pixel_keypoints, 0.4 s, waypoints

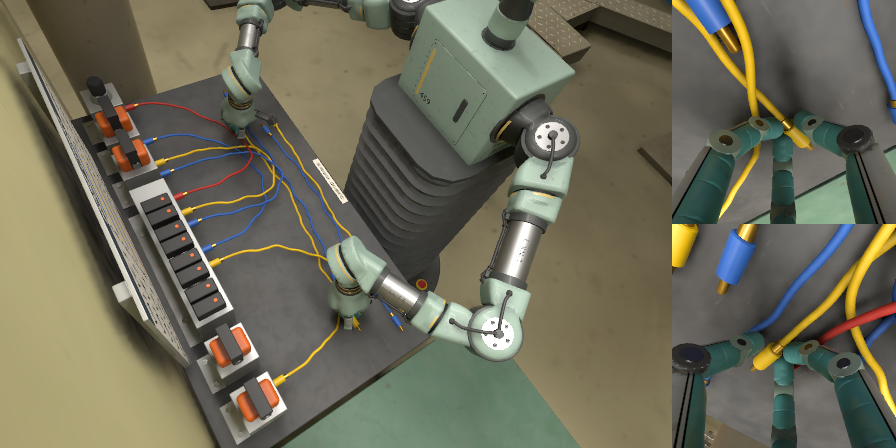R -278 -269 1181, -26 26 93, -70 61 -37, 14, tips 0 -28 147, 7 4 146, -8 4 147. L 31 215 973, 2 62 79, 90 -36 26, 8, tips 0 19 150, 7 -5 148, -7 -6 147. Base. Camera 962, 15 -47 -87

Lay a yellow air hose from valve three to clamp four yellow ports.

R403324500405353499398361501t500505502i500500500m500500500 L513598501515633500509638502t500488495i502503499m500502500 B500500500
